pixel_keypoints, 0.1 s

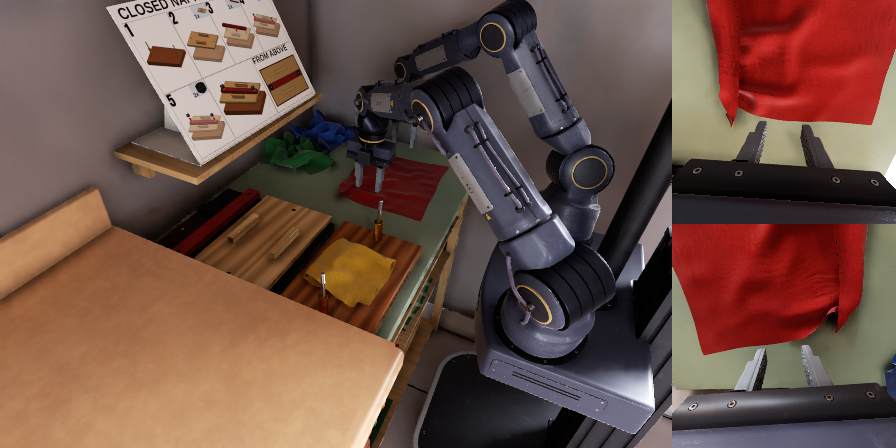R 202 -247 1331, 1 76 65, -91 -26 32, 43. L 84 -102 1144, -2 80 61, 89 29 -36, 43. Base. Camera 680, 1 -79 -61

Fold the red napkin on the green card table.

R567332512573390512553384510 L534389516542455515519445515
